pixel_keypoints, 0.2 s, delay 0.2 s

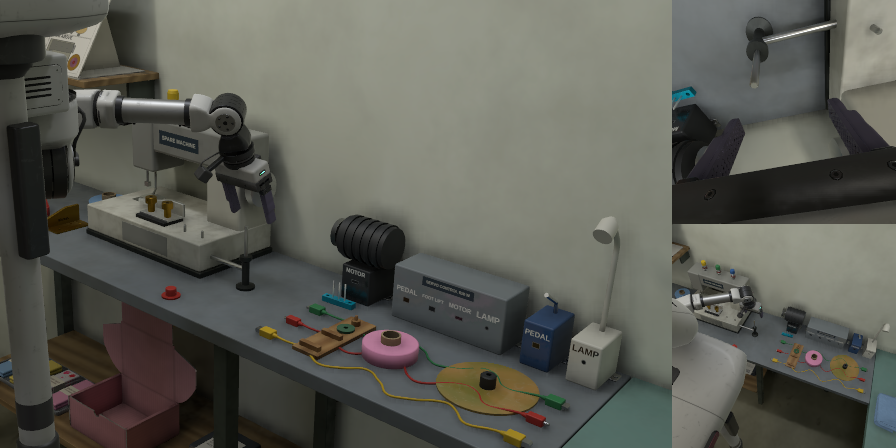R -171 -26 1745, 15 81 56, -79 -24 57, 88. Base. Camera 708, 5 -94 -33

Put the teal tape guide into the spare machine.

R447446473482531474437511476 B500500500
